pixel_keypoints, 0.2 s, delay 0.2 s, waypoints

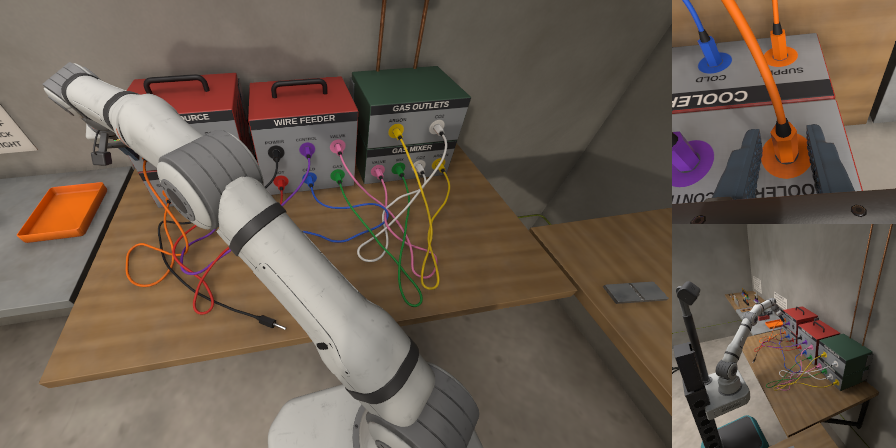R -462 -169 740, -9 26 96, -98 12 -12, 34. Base. Head -15 47. Camera 624, 0 -69 -73

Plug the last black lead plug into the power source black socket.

R275344478 B501500500 E502499
